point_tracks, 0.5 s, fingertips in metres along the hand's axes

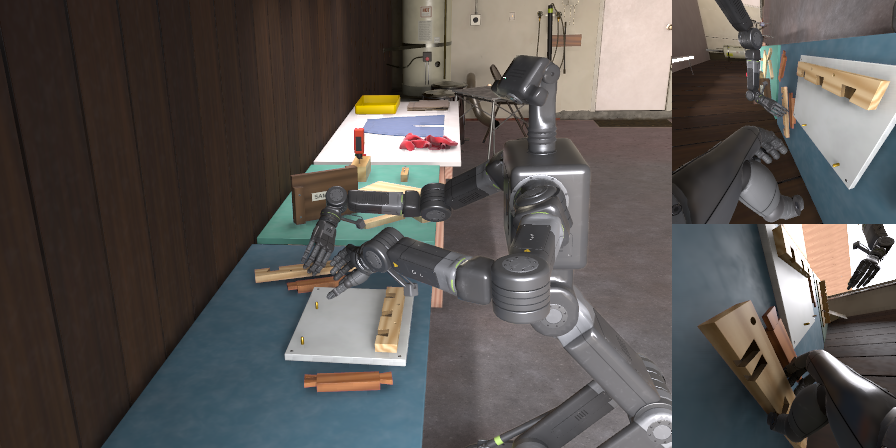R -71 129 2062, -52 83 21, 15 33 -93, 45, tips 15 17 124, 21 77 126, 4 78 126, -12 69 122, -27 72 109. L 3 141 1536, -69 59 43, -27 34 -90, 62, tips 15 -8 124, 21 -85 125, 4 -86 126, -12 -85 122, -28 -87 109. Base. Camera 842, -4 -94 -34
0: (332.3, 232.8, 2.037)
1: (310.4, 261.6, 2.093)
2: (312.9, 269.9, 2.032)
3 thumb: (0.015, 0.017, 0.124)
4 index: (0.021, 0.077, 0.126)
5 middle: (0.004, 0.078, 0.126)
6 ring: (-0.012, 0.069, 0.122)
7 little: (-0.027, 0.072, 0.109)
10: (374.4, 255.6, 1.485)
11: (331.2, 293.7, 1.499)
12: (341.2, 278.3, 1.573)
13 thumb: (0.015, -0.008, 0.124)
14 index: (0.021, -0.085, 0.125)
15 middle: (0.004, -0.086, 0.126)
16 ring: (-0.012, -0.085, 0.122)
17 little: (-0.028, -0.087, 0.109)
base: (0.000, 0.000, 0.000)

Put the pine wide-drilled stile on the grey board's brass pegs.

0: (349.8, 210.3, 2.003)
1: (327.4, 241.0, 2.051)
2: (329.7, 247.0, 2.004)
3 thumb: (0.016, 0.037, 0.120)
4 index: (0.020, 0.063, 0.124)
5 middle: (0.004, 0.068, 0.124)
10: (374.7, 255.5, 1.484)
11: (331.4, 293.5, 1.499)
12: (341.4, 278.2, 1.573)
14 index: (0.021, -0.086, 0.125)
15 middle: (0.004, -0.086, 0.125)
